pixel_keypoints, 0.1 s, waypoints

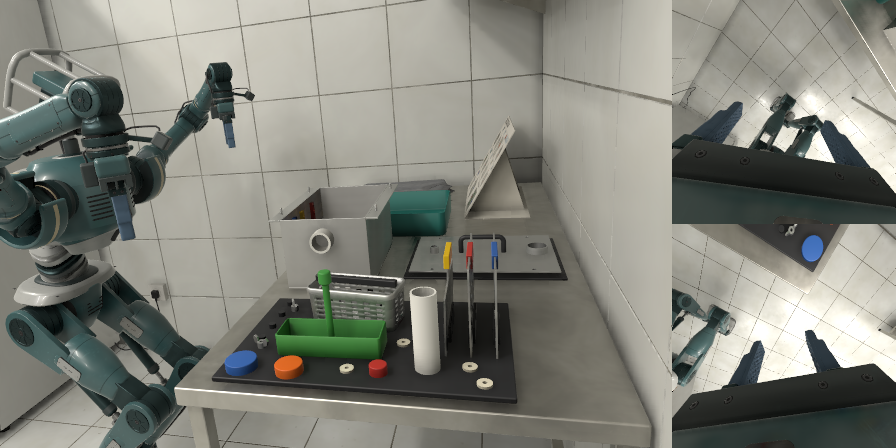R -346 6 847, 11 96 27, 43 21 -88, 58. L -331 -256 1612, 10 96 27, 26 24 -94, 110. Base. Camera 464, -10 -96 -27

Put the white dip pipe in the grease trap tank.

R273396499289497500292512500 L388318500396379500393374500 B522472525
